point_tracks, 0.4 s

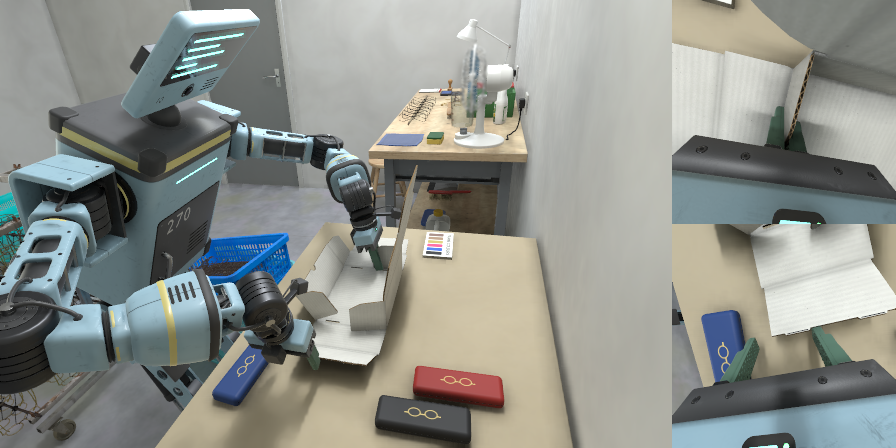R -79 258 798, 19 66 72, 95 7 -30, 74. L 117 111 1131, 32 88 36, -29 45 -84, 2. Base. Camera 1452, -8 -89 -45
0: (275.4, 327.5, 0.711)
1: (271.3, 353.8, 0.813)
2: (316.6, 361.8, 0.784)
10: (365.1, 225.1, 1.088)
11: (377.2, 266.0, 1.122)
12: (378.9, 261.6, 1.141)
base: (0.000, 0.000, 0.000)

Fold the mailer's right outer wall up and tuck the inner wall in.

0: (265.8, 319.7, 0.722)
1: (266.3, 342.9, 0.833)
2: (320.7, 349.9, 0.786)
10: (365.1, 232.0, 1.100)
11: (377.1, 271.9, 1.136)
12: (378.5, 267.9, 1.153)
